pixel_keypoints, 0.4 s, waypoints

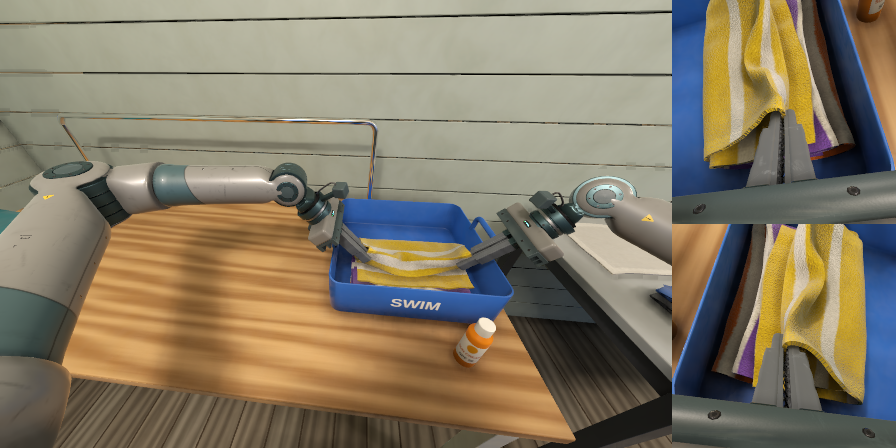R 308 94 545, -63 54 56, 7 -68 73, 3. L 72 80 563, 64 61 46, -12 68 -73, 3. Base. Head 6 36. Camera 506, 0 -81 -59

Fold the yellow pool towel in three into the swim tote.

R678524493627566498624557487 L496508495526554498528547487 B500499500 E499501
